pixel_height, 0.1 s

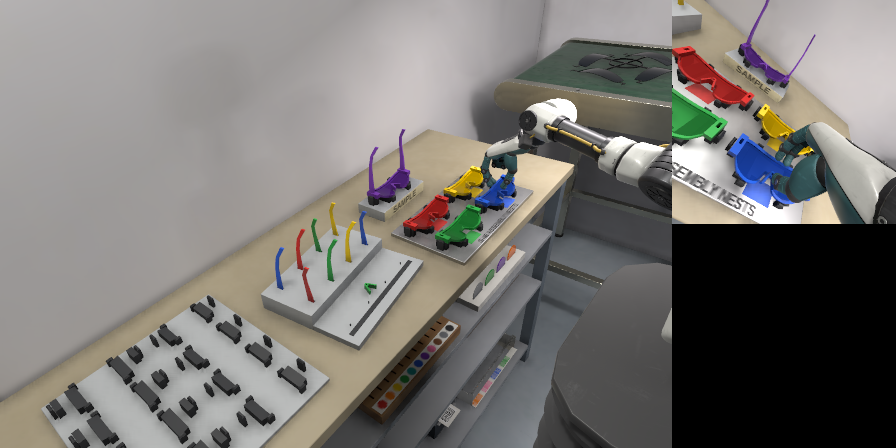R 362 638 1067, 0 100 0, -75 0 66, 17, tips 15 31 124, 24 63 125, 7 63 125, -10 40 66, -22 39 59. Base. Camera 697, -5 56 82, 100 9 0

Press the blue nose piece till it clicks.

R492183053500499500501t500500500i500500500m500501501r500500500l500500500 B500500500
